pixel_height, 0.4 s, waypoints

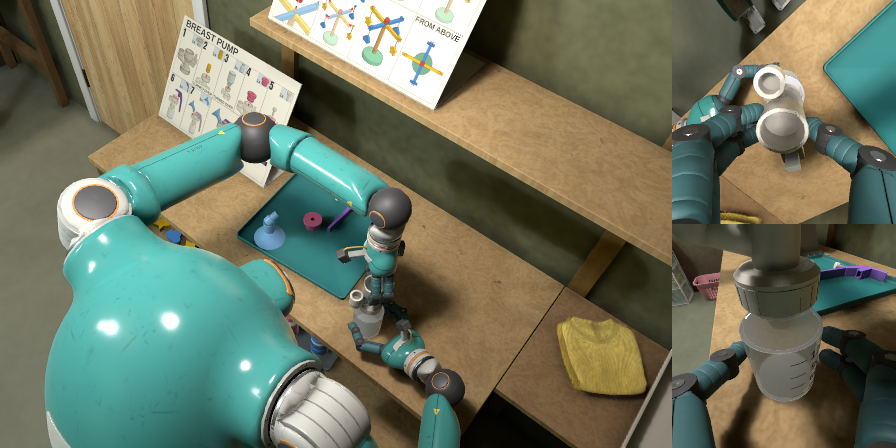R 137 1133 626, -54 31 78, 82 0 57, 64, tips 0 -41 145, 12 40 147, -12 40 146. L 132 1010 632, -1 100 -2, -16 1 99, 35, tips 0 26 145, 12 -26 146, -12 -26 146. Base. Camera 1176, 5 79 61, 100 -6 0

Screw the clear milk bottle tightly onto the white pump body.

R369317044500500500480t500501500i500494500m500497500 L373285163500443501485t500477492i500519494m500519494 B499500500
